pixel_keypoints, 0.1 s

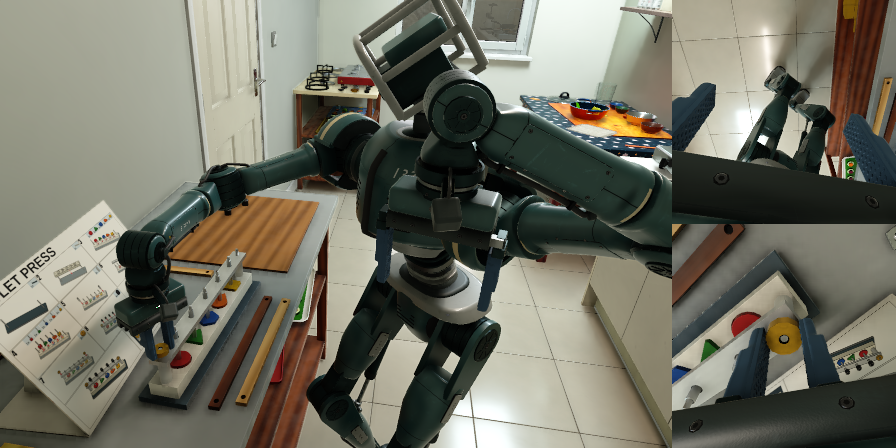R -324 227 865, -3 89 46, -59 36 -72, 27. L 113 71 551, -2 88 47, -90 -22 37, 110. Base. Camera 740, 3 -88 -47

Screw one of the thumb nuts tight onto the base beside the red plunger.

R314602500330677488319686511 L609449500
